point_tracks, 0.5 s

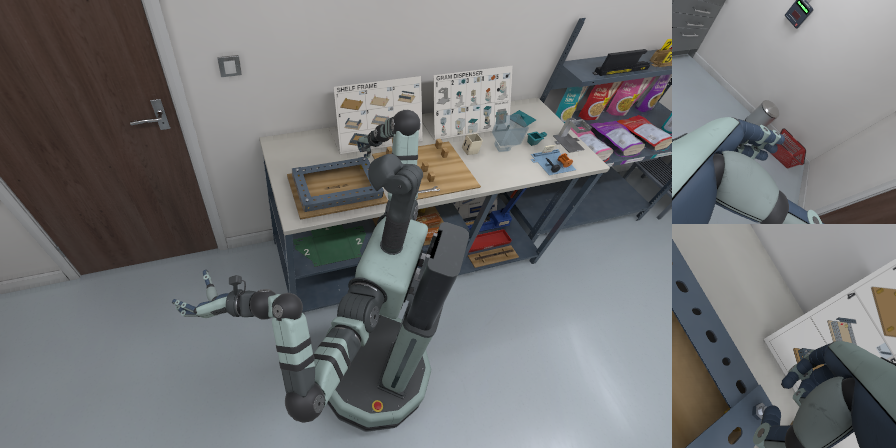R 119 -303 1766, -4 64 77, -49 -68 55, 12, tips 15 22 91, 14 57 91, 6 36 62, -8 33 55. L -361 160 1014, -71 -53 46, 67 -72 19, 81, tips 13 10 103, 18 -89 104, 3 -89 105, -11 -90 102. Base. Camera 2081, 4 -64 -77
0: (364.8, 130.9, 1.674)
1: (364.2, 155.6, 1.757)
2: (360.3, 151.2, 1.775)
3: (0.015, 0.022, 0.091)
4: (0.014, 0.057, 0.091)
5: (0.006, 0.036, 0.062)
6: (-0.008, 0.033, 0.055)
10: (218.2, 318.1, 0.958)
11: (205.2, 272.3, 1.023)
12: (175.6, 302.5, 1.004)
13: (0.013, 0.010, 0.103)
14: (0.018, -0.089, 0.104)
15: (0.003, -0.089, 0.105)
16: (-0.011, -0.090, 0.102)
base: (0.000, 0.000, 0.000)

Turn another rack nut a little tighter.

0: (365.9, 132.3, 1.683)
1: (365.4, 156.8, 1.766)
2: (361.4, 152.5, 1.784)
3: (0.015, 0.021, 0.091)
6: (-0.008, 0.034, 0.055)
10: (217.9, 318.0, 0.959)
11: (205.0, 272.3, 1.024)
12: (175.3, 302.4, 1.005)
